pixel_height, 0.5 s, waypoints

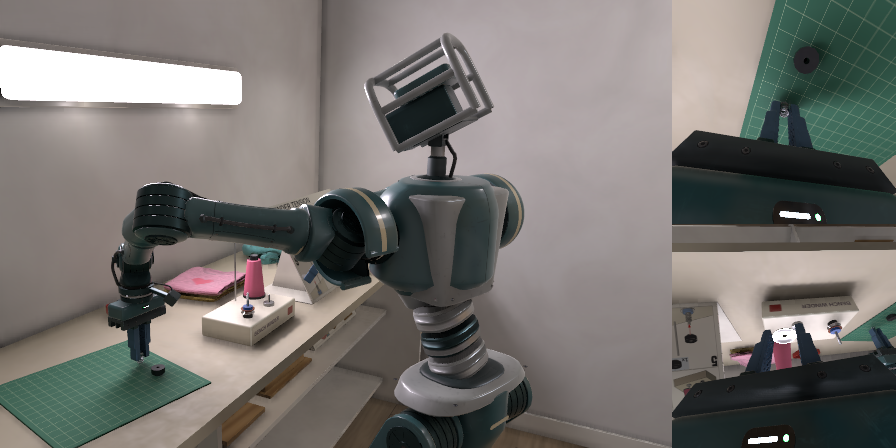R -51 420 1304, -52 85 9, -18 0 -98, 31. L -401 522 1060, 0 100 0, -49 0 -87, 13. Base. Camera 553, 1 21 98, 100 -3 0

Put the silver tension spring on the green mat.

R310274134500500500496 L139354026500500500498 B500500500
